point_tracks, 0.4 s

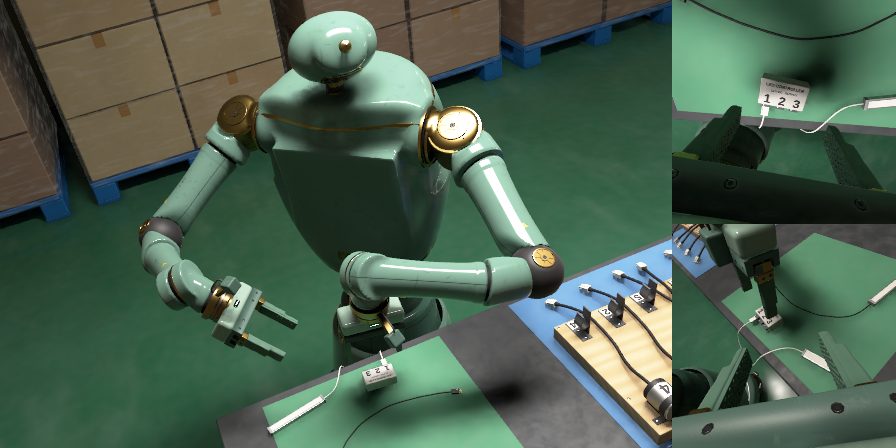R -95 209 1241, 87 47 10, -23 59 -77, 70. L 70 236 1266, 8 72 69, -96 23 -13, 85. Camera 1011, -15 -80 -58
0: (224.6, 306.9, 1.229)
1: (290.1, 319.9, 1.276)
2: (275.7, 355.5, 1.207)
10: (369.1, 308.7, 1.183)
11: (345.2, 356.8, 1.259)
12: (399.1, 342.3, 1.272)

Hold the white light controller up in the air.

0: (224.5, 306.9, 1.229)
1: (290.0, 319.9, 1.276)
2: (275.6, 355.5, 1.207)
10: (368.4, 318.7, 1.195)
11: (347.8, 370.8, 1.263)
12: (401.7, 355.9, 1.274)
